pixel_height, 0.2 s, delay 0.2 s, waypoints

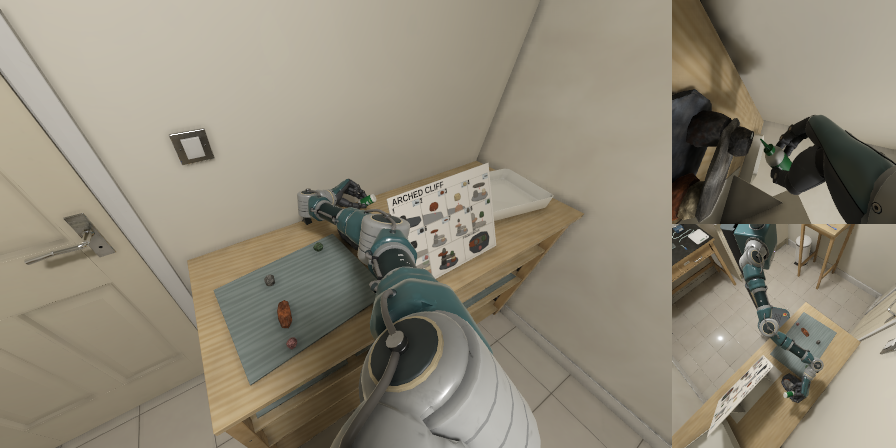R 94 537 730, 92 40 3, 4 -18 98, 24, tips 15 26 124, 24 66 126, 7 64 125, -10 43 56, -22 42 51. Base. Head -57 41. Camera 673, 0 66 75, 100 0 0

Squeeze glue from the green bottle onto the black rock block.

R362199138500500500486t501513497i499492498m500494498r500500500l500500500 B500500500 E501500
